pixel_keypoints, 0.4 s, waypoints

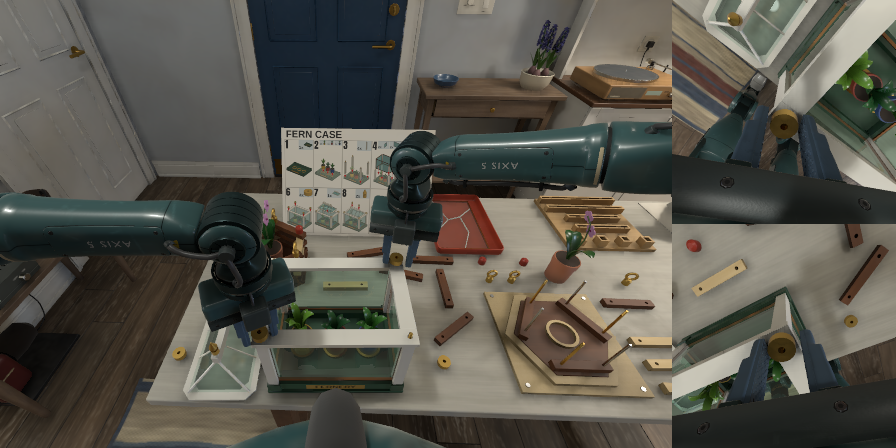R 115 62 578, 0 75 66, 97 15 -17, 31. L -116 162 467, -2 76 65, 90 -26 34, 30. Base. Head 0 42. Camera 637, 0 -74 -67

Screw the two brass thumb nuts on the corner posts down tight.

R569473500548549490572548509 L410583499435646504410672494 B500500500 E500500
